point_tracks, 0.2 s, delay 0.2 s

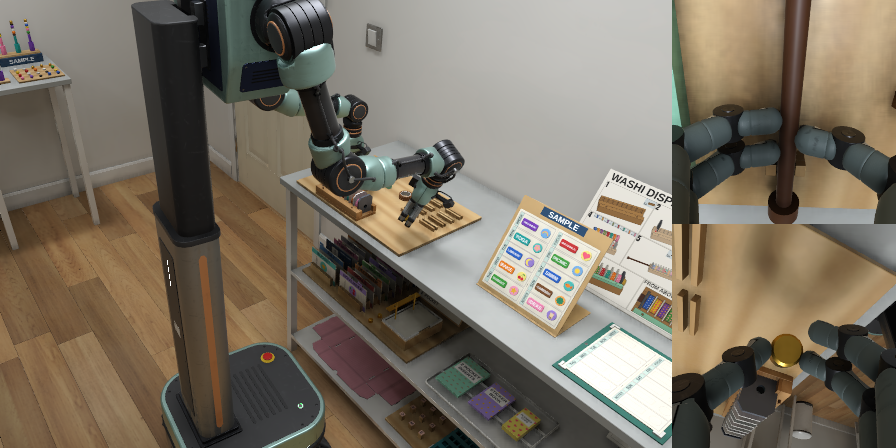R 201 -25 1621, -30 59 75, -45 61 -65, 21, tips 0 -17 147, 12 25 147, -12 18 147. L 46 -161 1933, -4 84 54, -80 30 -52, 8, tips 0 15 130, 12 -9 131, -12 -10 131. Base. Camera 943, 4 -84 -55
0: (425.8, 186.6, 1.531)
1: (410.3, 209.6, 1.634)
2: (404.9, 218.5, 1.607)
3: (0.000, -0.017, 0.147)
4: (0.012, 0.025, 0.147)
5: (-0.012, 0.018, 0.147)
10: (350.7, 141.0, 1.868)
11: (345.5, 175.3, 1.926)
12: (352.1, 173.2, 1.941)
13: (0.000, 0.015, 0.130)
14: (0.012, -0.009, 0.131)
15: (-0.012, -0.010, 0.131)
base: (0.000, 0.000, 0.000)

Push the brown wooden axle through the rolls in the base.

0: (410.1, 193.2, 1.566)
1: (387.7, 201.3, 1.675)
2: (380.4, 208.8, 1.655)
3: (0.000, -0.015, 0.146)
4: (0.012, 0.024, 0.146)
5: (-0.012, 0.015, 0.146)
10: (345.0, 130.3, 1.852)
11: (340.8, 165.0, 1.912)
12: (345.6, 163.5, 1.922)
13: (0.000, 0.006, 0.126)
14: (0.012, -0.002, 0.127)
15: (-0.012, -0.003, 0.127)
